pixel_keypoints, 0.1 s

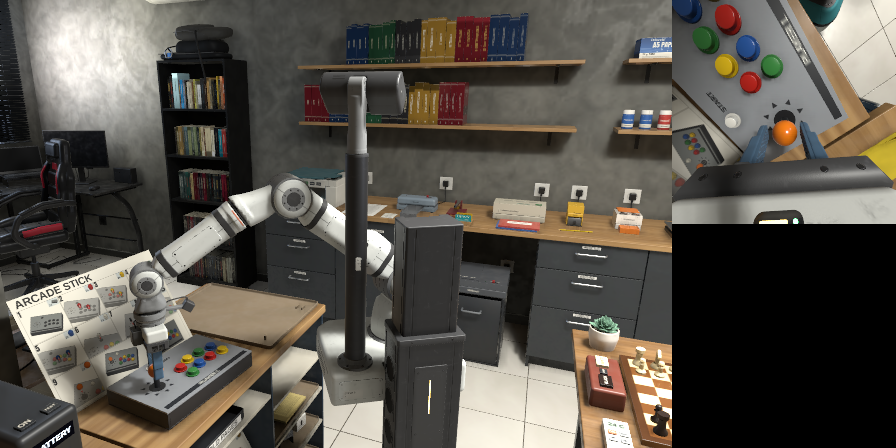R -425 340 1153, 0 96 26, 54 22 -81, 44. Base. Camera 1533, 0 -96 -27

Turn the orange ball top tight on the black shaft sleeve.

R315644500313706495328721506 B500500500
